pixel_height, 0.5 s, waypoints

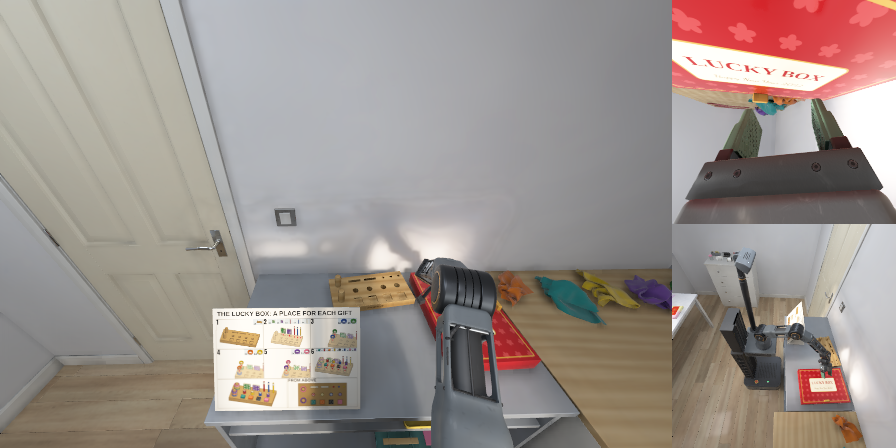R 448 679 596, 69 70 17, -40 17 90, 62. Base. Camera 808, 0 53 85, 100 0 0

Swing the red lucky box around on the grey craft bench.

R499294124526539475500 B500500500
